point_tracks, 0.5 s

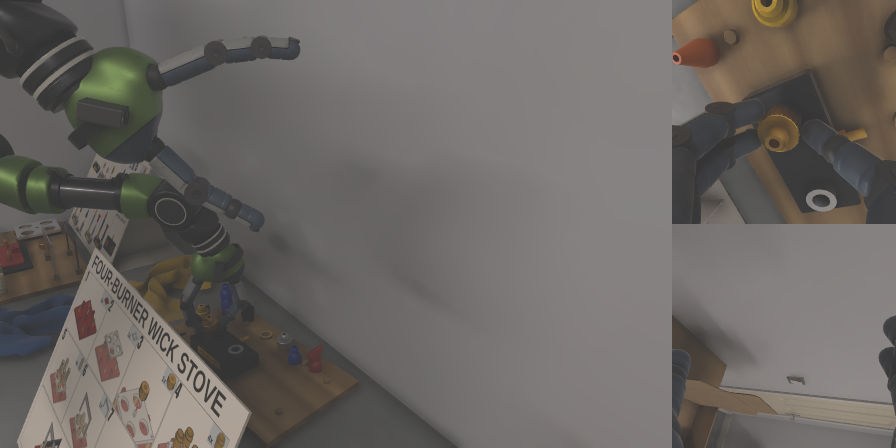R -61 -73 426, 97 18 18, 23 -91 -34, 126, tips 0 -75 146, 12 74 147, -12 74 147. L -222 174 905, -17 93 33, 95 7 29, 26, tips 0 21 145, 12 -22 147, -12 -22 147. Base. Camera 562, 0 -93 -37
0: (112.8, 103.7, 0.405)
1: (246.8, 215.5, 0.451)
2: (279.3, 46.2, 0.402)
3: (0.000, -0.075, 0.146)
4: (0.012, 0.074, 0.147)
5: (-0.012, 0.074, 0.147)
10: (217.0, 259.7, 0.865)
11: (223.7, 320.7, 0.911)
12: (197.5, 320.2, 0.898)
13: (0.000, 0.021, 0.145)
14: (0.012, -0.022, 0.147)
15: (-0.012, -0.022, 0.147)
base: (0.000, 0.000, 0.000)

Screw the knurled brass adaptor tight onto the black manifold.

0: (112.6, 103.6, 0.404)
1: (246.7, 215.6, 0.451)
2: (279.3, 46.4, 0.401)
10: (204.3, 258.3, 0.865)
11: (214.9, 312.5, 0.931)
12: (202.7, 327.7, 0.881)
13: (0.000, 0.024, 0.145)
14: (0.012, -0.025, 0.147)
15: (-0.012, -0.025, 0.147)
